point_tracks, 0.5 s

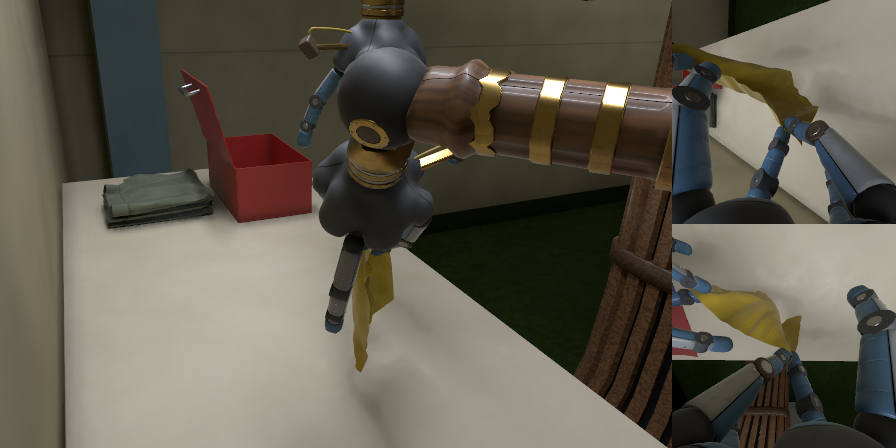R 60 -116 849, -2 92 38, 35 -35 87, 0, tips 0 -1 179, 116 0 177, 3 13 185, -116 0 177. L 38 20 724, -1 44 90, 94 32 -14, 0, tips 0 15 183, 115 0 177, 0 -1 180, -115 0 177. Base. Camera 575, 2 -92 -38
0: (378.9, 62.0, 0.803)
1: (373.1, 146.6, 0.840)
2: (376.9, 143.5, 0.857)
3: (0.000, -0.001, 0.179)
4: (0.116, 0.000, 0.177)
5: (0.003, 0.013, 0.185)
6: (-0.116, 0.000, 0.177)
10: (371.2, 193.2, 0.616)
11: (372.0, 241.4, 0.722)
12: (357.2, 236.4, 0.725)
13: (0.000, 0.015, 0.183)
14: (0.115, 0.000, 0.177)
15: (0.000, -0.001, 0.180)
16: (-0.115, 0.000, 0.177)
base: (0.000, 0.000, 0.000)

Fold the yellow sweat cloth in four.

0: (381.0, 64.3, 0.804)
1: (375.6, 148.8, 0.840)
2: (379.2, 145.6, 0.858)
3: (0.000, 0.021, 0.164)
5: (0.000, -0.031, 0.156)
10: (368.8, 191.1, 0.614)
11: (371.7, 242.5, 0.718)
12: (356.9, 237.1, 0.722)
13: (0.000, -0.017, 0.164)
15: (0.000, 0.032, 0.156)
